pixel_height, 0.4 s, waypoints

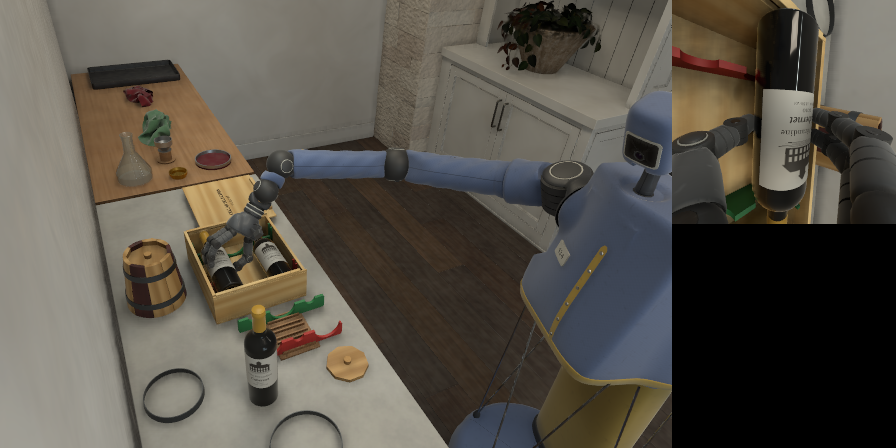R -302 998 1146, -47 70 -53, -64 -69 -33, 68, tips 0 -47 177, 15 43 178, -15 43 178. Base. Camera 1101, 3 59 81, 100 -5 0

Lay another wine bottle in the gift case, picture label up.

R222270079500500500485t500536491i500476495m500475495 B500500500
